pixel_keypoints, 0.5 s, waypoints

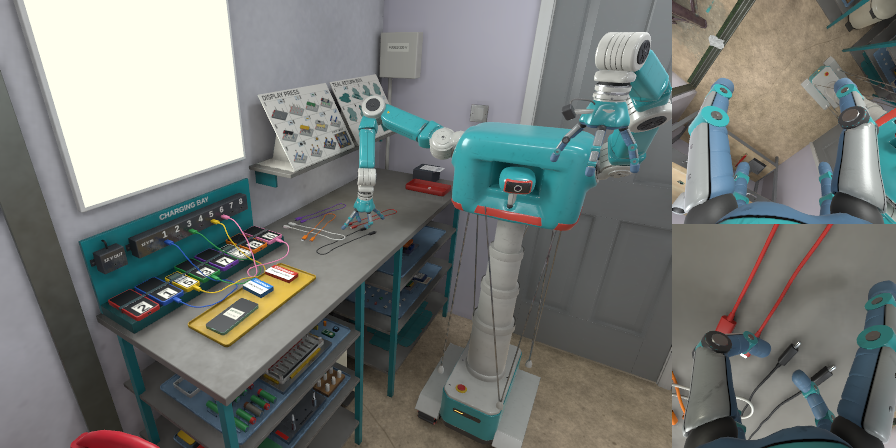R 111 4 1687, -3 87 49, 47 45 -76, 35, tips 0 -27 111, 96 0 108, 0 22 111, -94 0 111. L 540 -130 858, 1 91 42, -83 -23 50, 126, tips 0 73 123, 73 0 123, 0 -73 123, -73 0 123. Base. Camera 741, -2 -91 -42

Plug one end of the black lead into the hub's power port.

R527461504523499497528505502t500504500i500500500m500497500r498500498 L770319500m500500500 B500500500
